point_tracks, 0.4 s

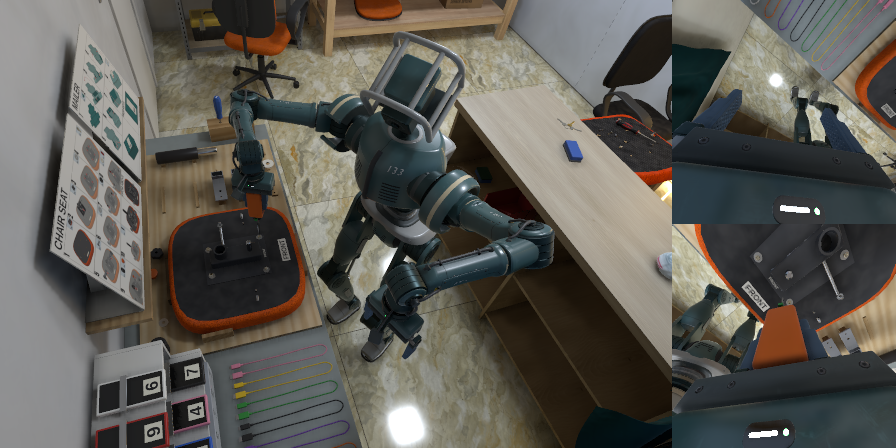R -236 -60 1279, -7 59 80, -99 -14 2, 42. L 114 242 958, -7 62 78, -66 -62 43, 110. Base. Camera 1277, 7 -62 -78
0: (251.6, 175.0, 1.183)
1: (265.5, 204.0, 1.279)
2: (244.9, 201.1, 1.280)
10: (396.3, 306.6, 0.864)
11: (366.3, 311.3, 0.986)
12: (408.0, 353.9, 0.930)
base: (0.000, 0.000, 0.000)

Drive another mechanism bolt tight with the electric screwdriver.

0: (257.7, 202.0, 1.142)
1: (269.2, 232.2, 1.232)
2: (253.8, 225.0, 1.244)
10: (396.8, 306.9, 0.865)
11: (366.7, 311.5, 0.987)
12: (408.3, 354.2, 0.931)
